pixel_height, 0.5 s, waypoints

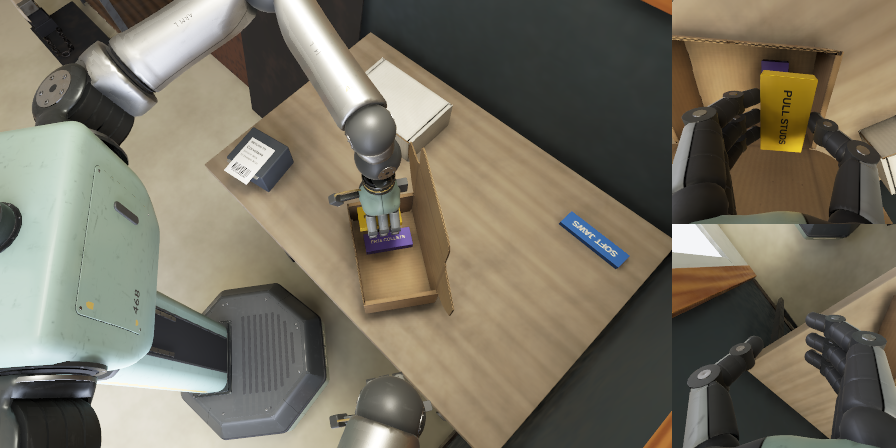R 8 828 -5, 0 100 0, -20 0 98, 45, tips 0 -32 144, 23 31 147, 0 31 147, -23 30 147. L 1 834 381, 0 100 1, -14 -1 99, 45, tips 0 32 145, 23 -30 147, 0 -30 147, -23 -31 146. Base. Camera 967, -10 91 40, 99 11 0

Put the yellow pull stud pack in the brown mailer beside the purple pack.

R392413140500500500501t500500500i500500500m500501500r500500499 L392261085500499499485t500489498i500506499m500508499r500504499 B500500500
